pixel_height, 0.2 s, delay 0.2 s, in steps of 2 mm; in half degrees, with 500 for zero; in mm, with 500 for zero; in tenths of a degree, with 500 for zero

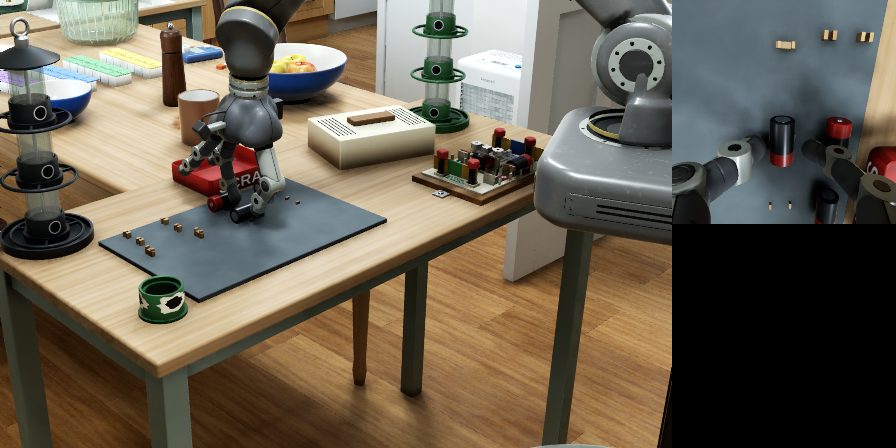R -139 596 1394, -6 100 6, -69 -8 72, 34, tips 0 -30 175, 30 123 159, 0 27 178, -30 125 157. Base. Camera 1403, 0 42 91, 100 -1 0

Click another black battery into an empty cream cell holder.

R246203397500501500500t500500500i500502498r500500501 B500500500
